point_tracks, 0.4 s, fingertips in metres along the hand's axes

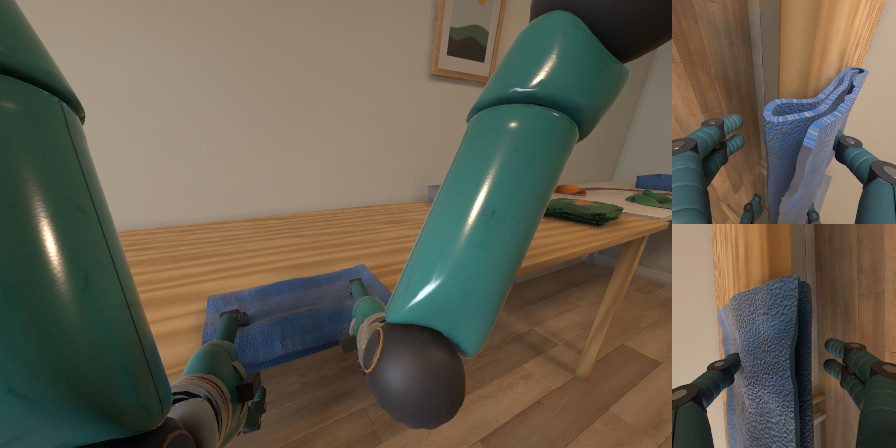R 42 165 409, -7 23 97, 22 95 -21, 82, tips 0 -50 146, 12 49 147, -12 49 147. L -126 191 334, -9 25 96, -21 -95 23, 83, tips 0 51 145, 12 -49 147, -12 -49 147. Base. Head -9 17. Camera 261, 0 -95 -30
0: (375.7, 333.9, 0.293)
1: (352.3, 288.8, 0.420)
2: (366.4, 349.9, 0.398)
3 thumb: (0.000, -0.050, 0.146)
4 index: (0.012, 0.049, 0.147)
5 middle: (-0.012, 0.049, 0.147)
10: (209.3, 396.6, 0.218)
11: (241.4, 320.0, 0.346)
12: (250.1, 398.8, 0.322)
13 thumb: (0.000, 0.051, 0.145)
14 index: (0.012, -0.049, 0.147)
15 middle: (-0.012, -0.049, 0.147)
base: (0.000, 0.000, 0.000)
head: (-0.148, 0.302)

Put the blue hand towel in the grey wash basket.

0: (379.4, 324.4, 0.282)
1: (356.1, 289.2, 0.406)
2: (366.7, 334.6, 0.390)
3 thumb: (0.000, -0.039, 0.146)
4 index: (0.012, 0.030, 0.147)
5 middle: (-0.012, 0.030, 0.147)
10: (205.5, 386.6, 0.209)
11: (241.1, 322.4, 0.333)
12: (247.5, 380.4, 0.316)
13 thumb: (0.000, 0.039, 0.145)
14 index: (0.012, -0.029, 0.147)
15 middle: (-0.012, -0.030, 0.147)
base: (0.000, 0.000, 0.001)
head: (-0.147, 0.303)
